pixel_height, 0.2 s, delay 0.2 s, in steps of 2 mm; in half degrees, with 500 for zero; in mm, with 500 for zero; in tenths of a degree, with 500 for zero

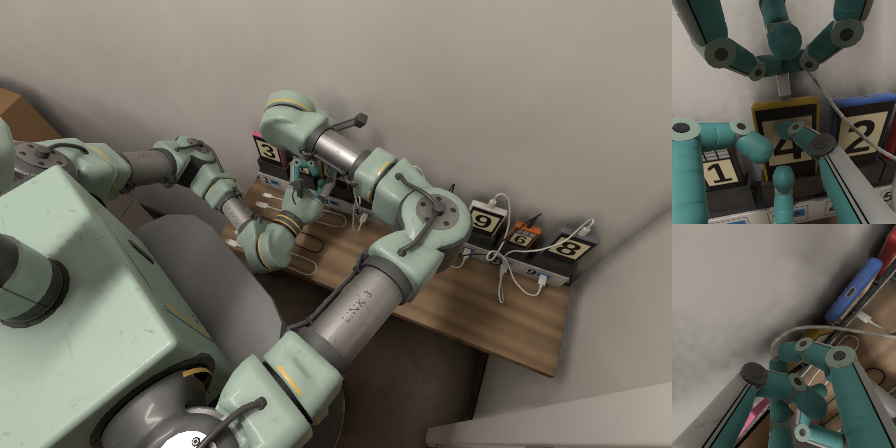R -38 671 558, 25 83 49, -30 55 -78, 13, tips 0 27 100, 8 -2 139, -7 -2 139. L -52 732 540, 51 0 86, 78 -42 -46, 10, tips 0 0 147, 16 -10 108, -17 -10 109. Base. Camera 1705, -4 88 48, 100 5 0

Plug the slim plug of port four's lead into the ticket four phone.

R333146512499500500487t500500501i490504497m509503498 L329166487500500500503t500504502i500500501m500500500
